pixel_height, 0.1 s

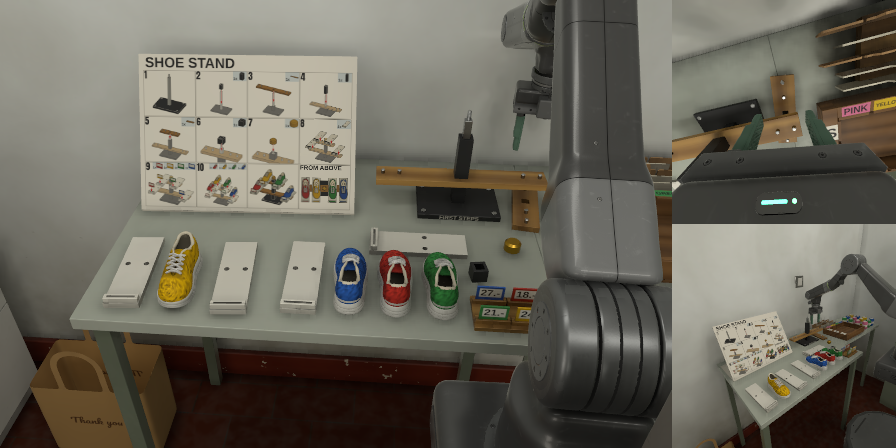R 388 569 1025, 0 100 0, 97 0 -22, 61. Base. Camera 687, 0 60 80, 100 0 0

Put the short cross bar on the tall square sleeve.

R531159084500500500500 B500500500
